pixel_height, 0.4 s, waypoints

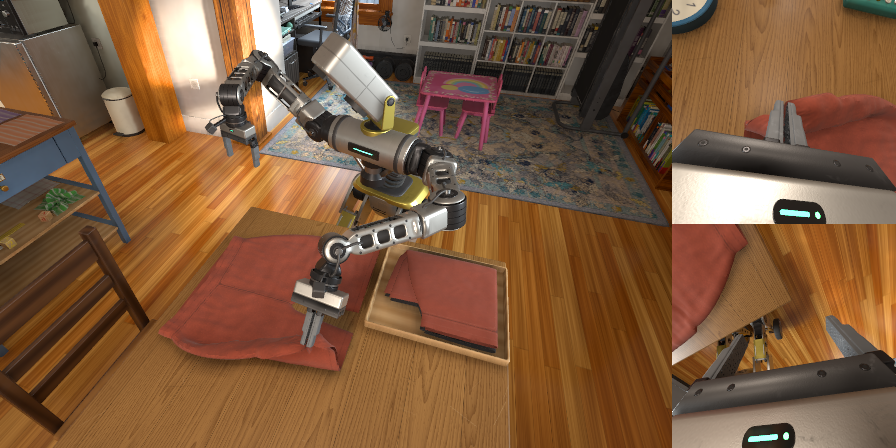R -305 619 1044, 0 100 0, -83 0 56, 110. L -60 709 433, -27 76 -59, -91 0 42, 4. Base. Camera 840, 0 66 75, 100 0 0

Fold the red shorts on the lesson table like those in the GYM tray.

R242157221 L289328131500508500496 B510500541
